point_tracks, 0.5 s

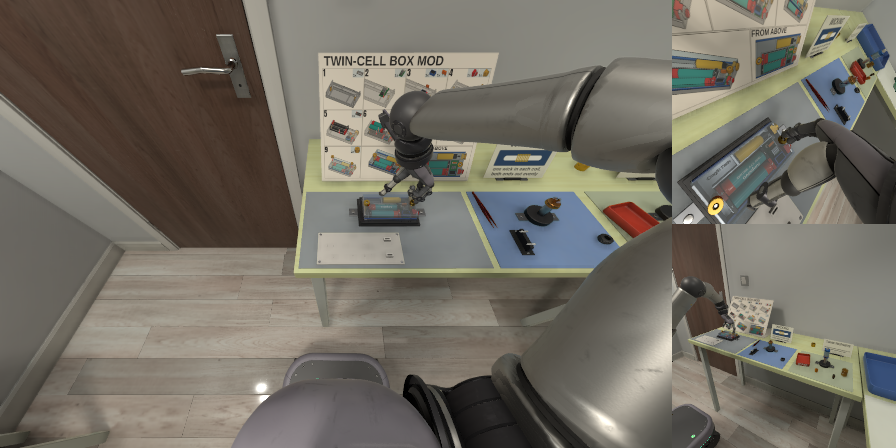R 151 -67 521, -33 57 75, 94 10 33, 80, tips 13 -7 104, 20 85 105, 6 85 106, -8 34 55. Base. Camera 457, 0 -58 -82
0: (433.9, 152.4, 0.431)
1: (381.2, 190.9, 0.505)
2: (417.2, 197.1, 0.538)
3: (0.013, -0.007, 0.104)
4: (0.020, 0.085, 0.105)
5: (0.006, 0.085, 0.106)
6: (-0.008, 0.034, 0.055)
base: (0.000, 0.000, 0.000)

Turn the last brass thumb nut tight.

0: (434.2, 151.4, 0.429)
1: (380.8, 178.0, 0.524)
2: (417.1, 197.7, 0.534)
3: (0.013, -0.007, 0.105)
5: (0.005, 0.086, 0.107)
6: (-0.008, 0.033, 0.055)
